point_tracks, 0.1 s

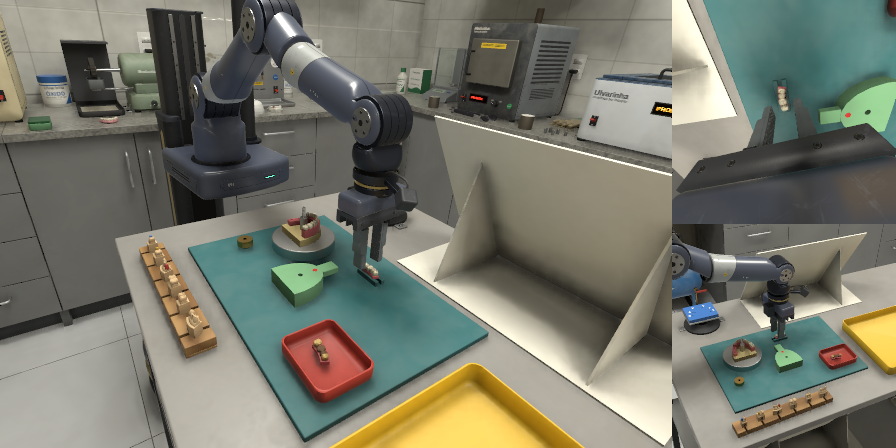R 54 55 634, -4 90 44, -75 26 -60, 29. Camera 375, 5 -89 -45
0: (373.5, 188.3, 0.581)
1: (377.2, 251.3, 0.649)
2: (356.6, 260.4, 0.619)

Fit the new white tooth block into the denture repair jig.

0: (372.8, 194.1, 0.585)
1: (376.5, 256.1, 0.653)
2: (356.0, 265.4, 0.624)
